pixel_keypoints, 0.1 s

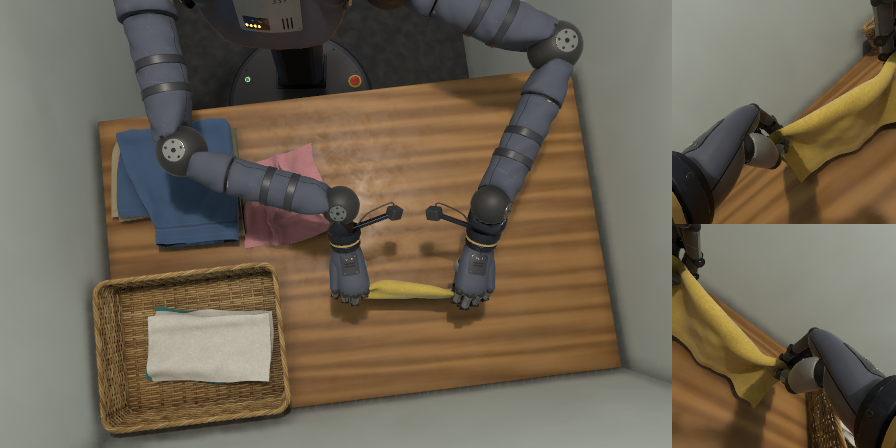R 47 141 1035, 5 44 90, 14 89 -44, 0, tips 19 40 123, 21 56 127, 3 51 126, -12 47 122, -28 49 109. L 253 141 1035, -4 44 89, 12 -89 45, 0, tips 15 -51 118, 17 -64 125, 4 -61 125, -13 -56 122, -27 -58 109. Base. Camera 1169, 0 -10 -100

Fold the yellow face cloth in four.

R523577490522603490525616489t503540476i497470485m502485491r500500500l500501500 L637569492620596491621609490t505476485i503526489m501512495r500499500 B500500500
